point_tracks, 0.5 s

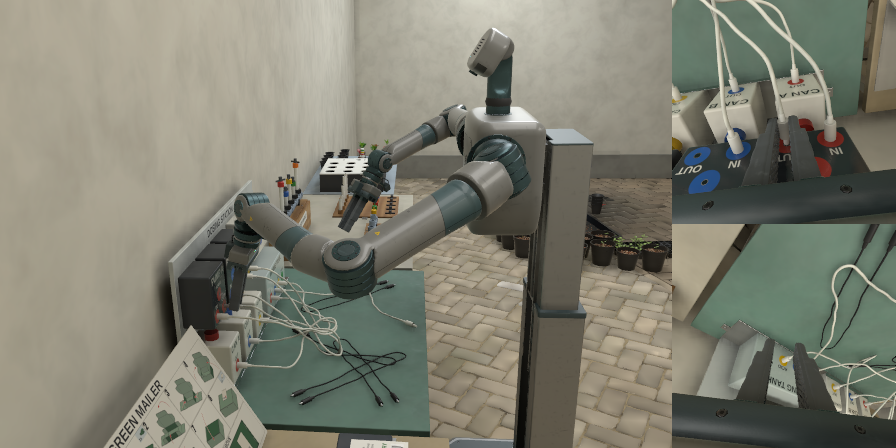R 31 10 2194, -48 88 -1, 49 26 -83, 25. L -251 199 1589, -20 92 33, -12 32 -94, 13. Base. Camera 887, -3 -95 -31
0: (360.5, 195.3, 2.196)
1: (340.6, 224.1, 2.213)
2: (347.2, 227.5, 2.176)
10: (242.1, 259.4, 1.549)
11: (232.9, 305.6, 1.573)
12: (236.4, 299.8, 1.605)
base: (0.000, 0.000, 0.000)

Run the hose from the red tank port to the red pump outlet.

0: (360.9, 195.1, 2.195)
1: (341.0, 223.9, 2.213)
2: (347.6, 227.3, 2.175)
10: (232.4, 259.3, 1.552)
11: (222.3, 303.8, 1.582)
12: (224.6, 300.3, 1.602)
base: (0.000, 0.000, 0.001)
